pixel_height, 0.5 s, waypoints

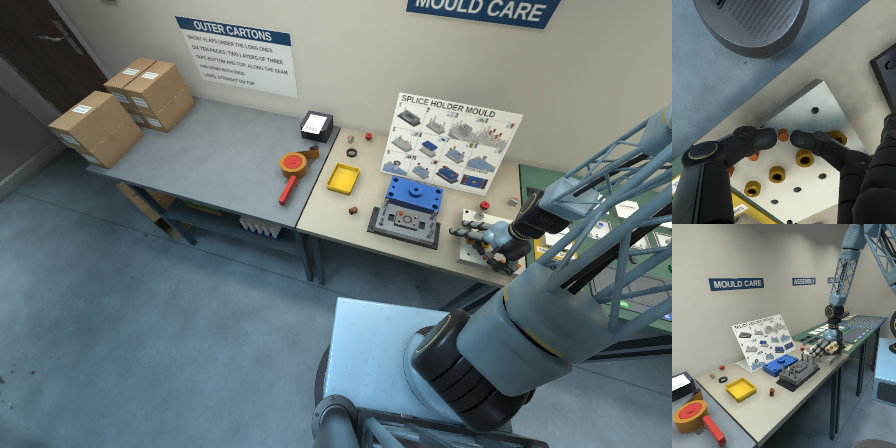R 488 784 345, -2 100 2, -53 -3 85, 15, tips 0 -21 158, 30 125 157, 0 18 160, -30 125 157. Base. Camera 788, 0 86 52, 100 0 0

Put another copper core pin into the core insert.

R484256003500500500493t500502499i500497503m500494498r500499501 B500500500
